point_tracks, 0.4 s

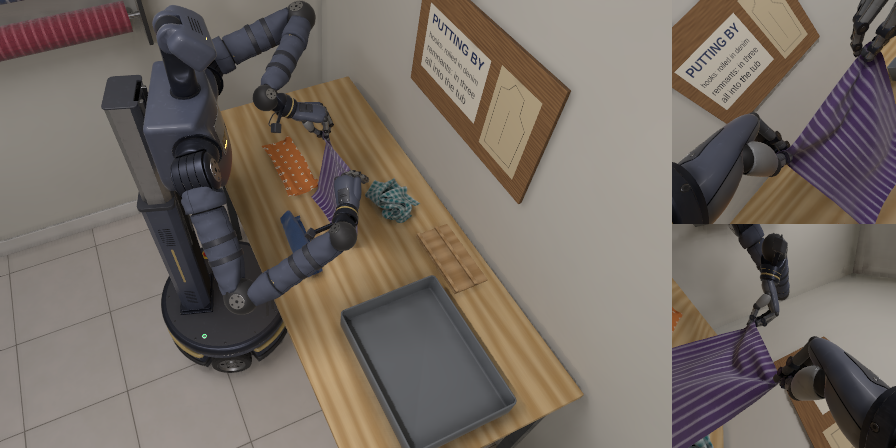R 52 -111 1495, 40 -23 89, -28 -95 -12, 0, tips 10 47 122, 21 47 125, 1 52 127, -13 47 122, -27 49 109. L -35 -267 1624, 32 51 80, -94 23 23, 0, tips 15 -45 123, 22 -52 126, 3 -46 124, -13 -47 122, -28 -49 109. Base. Camera 1414, 1 -61 -79
0: (336.4, 190.9, 1.389)
1: (354.5, 186.6, 1.496)
2: (352.5, 179.7, 1.494)
3: (0.010, 0.047, 0.122)
4: (0.021, 0.047, 0.125)
5: (0.001, 0.052, 0.127)
6: (-0.013, 0.047, 0.122)
7: (-0.027, 0.049, 0.109)
10: (309.3, 108.3, 1.528)
11: (320.5, 136.0, 1.627)
12: (326.7, 134.2, 1.622)
13: (0.015, -0.045, 0.123)
14: (0.022, -0.052, 0.126)
15: (0.003, -0.046, 0.124)
16: (-0.013, -0.047, 0.122)
17: (-0.028, -0.049, 0.109)
base: (0.000, 0.000, 0.000)

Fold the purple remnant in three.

0: (348.5, 188.0, 1.409)
1: (365.1, 187.1, 1.518)
2: (363.7, 180.2, 1.516)
3: (0.020, 0.077, 0.105)
4: (0.019, 0.029, 0.116)
5: (0.005, 0.039, 0.120)
10: (321.7, 109.4, 1.550)
11: (330.5, 137.2, 1.649)
12: (336.6, 135.4, 1.645)
13: (0.020, -0.076, 0.106)
14: (0.019, -0.028, 0.115)
15: (0.005, -0.040, 0.120)
